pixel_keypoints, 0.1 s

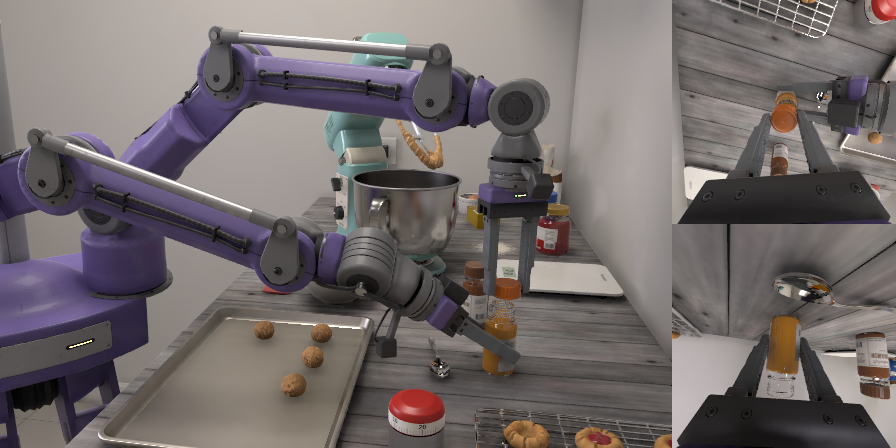R 229 170 857, 80 51 33, -23 -25 94, 42. L 232 82 837, 0 97 26, -98 5 -18, 38. Camera 421, 0 -97 -26

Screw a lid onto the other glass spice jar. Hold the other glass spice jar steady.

R599621500671694505654669495 L672466496659595500673593493
